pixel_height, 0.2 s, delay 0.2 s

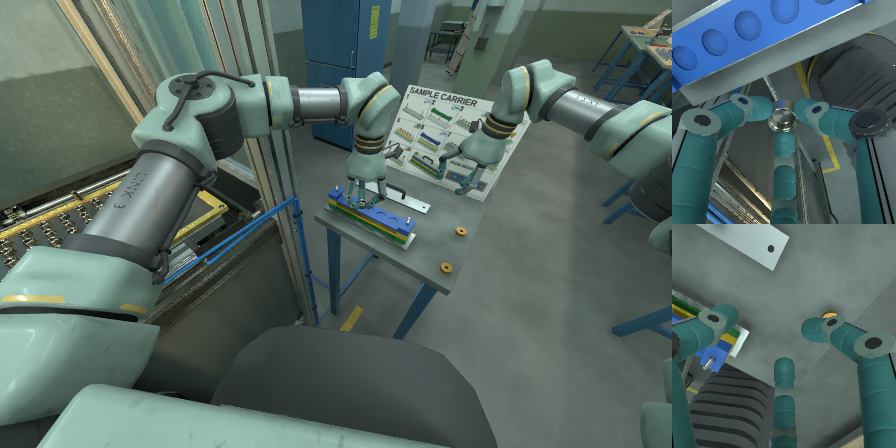R 329 374 493, -12 99 8, 79 14 -59, 48, tips 0 -47 147, 21 12 147, -21 13 146. L 67 388 435, 0 100 -2, 86 0 -50, 20, tips 0 18 146, 17 -9 146, -16 -9 147. Base. Head 8 47. Camera 533, 0 74 68, 100 0 0

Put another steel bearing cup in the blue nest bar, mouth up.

R456183160500500500501t500500500i500500499m500500500 L350184123502513499485t500496498i495504498m506503497 B500500500 E499500
